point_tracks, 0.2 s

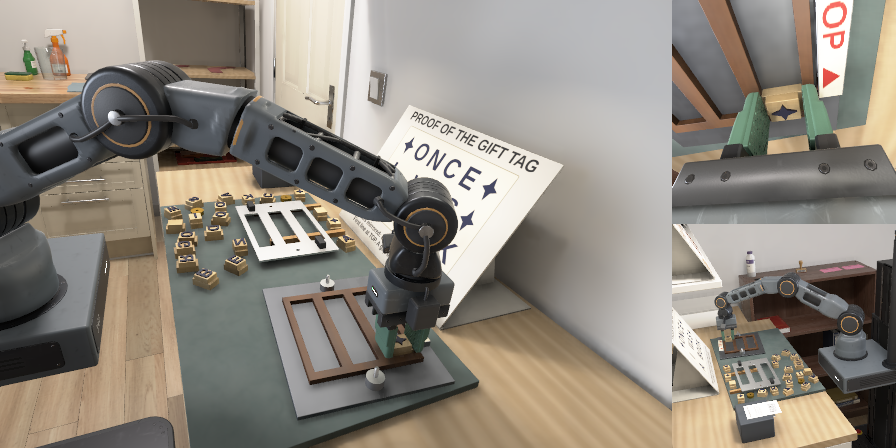R 87 156 548, -8 89 45, 95 -7 31, 34. Base. Camera 421, 8 -89 -45
0: (413.2, 263.3, 0.494)
1: (380.5, 341.1, 0.539)
2: (416.1, 334.7, 0.556)
base: (0.000, 0.000, 0.000)

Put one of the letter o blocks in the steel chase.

0: (414.9, 252.2, 0.487)
1: (381.8, 332.1, 0.532)
2: (417.7, 325.8, 0.549)
